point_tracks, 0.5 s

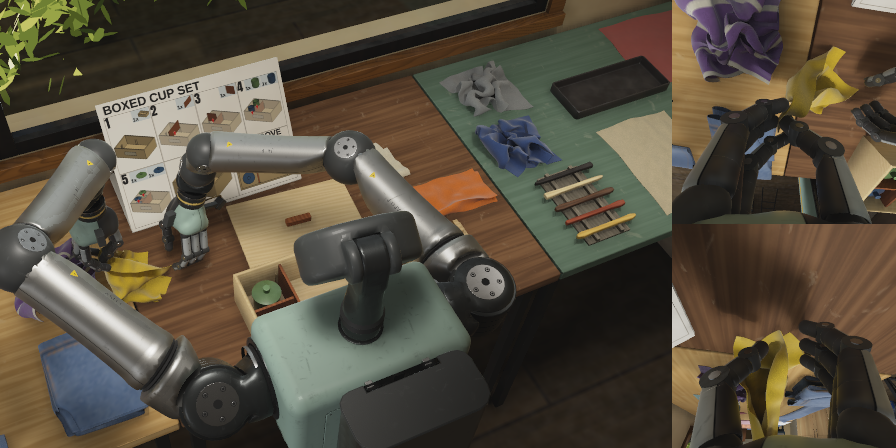R -342 62 1840, -29 75 60, 70 59 -40, 35, tips 0 -27 145, 23 25 147, 0 26 147, -23 26 146. L -469 68 1708, -7 63 78, 88 -33 35, 0, tips 0 4 145, 23 -4 146, 0 -13 147, -23 3 145. Base. Camera 1554, 5 -62 -78
0: (186.7, 209.6, 1.768)
1: (168.5, 243.9, 1.851)
2: (184.4, 259.4, 1.829)
3: (0.000, -0.027, 0.145)
4: (0.023, 0.025, 0.147)
5: (0.000, 0.026, 0.147)
6: (-0.023, 0.026, 0.146)
10: (91.6, 219.0, 1.615)
11: (105.4, 255.0, 1.711)
12: (95.6, 258.4, 1.704)
13: (0.000, 0.004, 0.145)
14: (0.023, -0.004, 0.146)
15: (0.000, -0.013, 0.147)
16: (-0.023, 0.003, 0.145)
base: (0.000, 0.000, 0.000)

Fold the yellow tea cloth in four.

0: (180.4, 221.6, 1.779)
1: (162.8, 255.6, 1.861)
2: (178.0, 271.4, 1.837)
4: (0.023, 0.025, 0.146)
10: (91.6, 219.0, 1.615)
11: (105.4, 255.0, 1.711)
12: (95.6, 258.4, 1.705)
13: (0.000, -0.003, 0.142)
14: (0.023, -0.003, 0.145)
15: (0.000, -0.006, 0.145)
16: (-0.023, 0.004, 0.145)
